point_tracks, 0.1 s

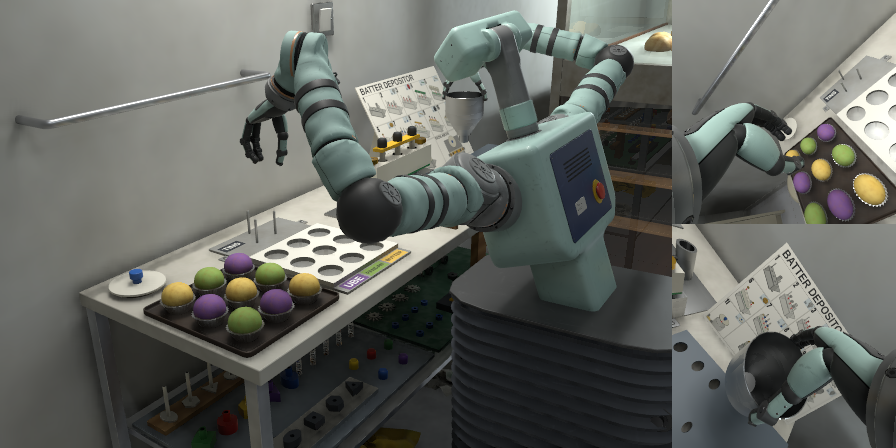R 352 -346 1860, 5 93 37, -89 -12 43, 81, tips 13 -17 100, 18 94 101, 3 94 104. L -118 -116 1182, 3 93 35, 85 16 -51, 34, tips 13 -16 104, 20 -63 105, 5 -63 105. Base. Camera 592, -4 -93 -37
0: (464.4, 52.1, 1.816)
1: (481.6, 97.6, 1.839)
2: (445.8, 96.0, 1.882)
3: (0.013, -0.017, 0.100)
4: (0.018, 0.094, 0.101)
5: (0.003, 0.094, 0.104)
10: (262.1, 87.1, 1.139)
11: (279.6, 158.2, 1.168)
12: (254.9, 154.7, 1.196)
13: (0.013, -0.016, 0.104)
14: (0.020, -0.063, 0.105)
15: (0.005, -0.063, 0.105)
base: (0.000, 0.000, 0.000)

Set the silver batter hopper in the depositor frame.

0: (451.4, 51.2, 1.786)
1: (468.6, 97.5, 1.810)
2: (432.3, 95.7, 1.851)
3: (0.012, -0.005, 0.103)
4: (0.017, 0.081, 0.105)
5: (0.004, 0.085, 0.105)
10: (261.9, 87.3, 1.139)
11: (279.6, 158.3, 1.168)
12: (254.7, 154.8, 1.196)
14: (0.020, -0.062, 0.105)
